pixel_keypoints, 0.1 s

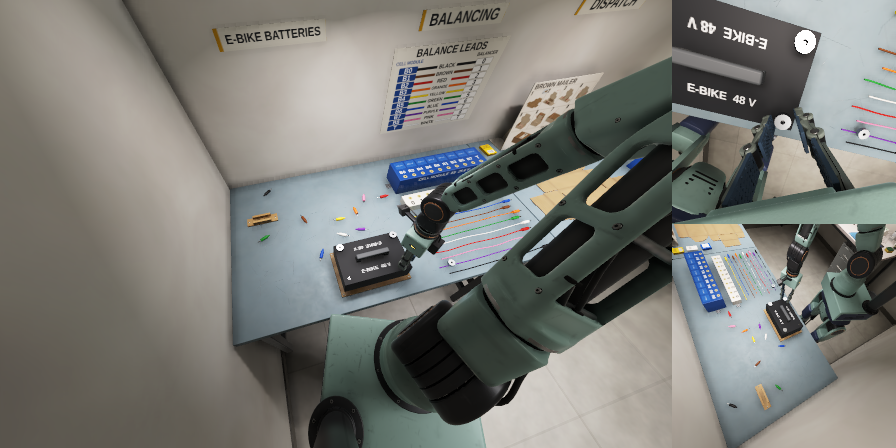R 223 112 708, 0 56 83, 70 -59 40, 33. Base. Camera 753, 0 -56 -83

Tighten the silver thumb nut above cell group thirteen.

R581525499569565494571542504
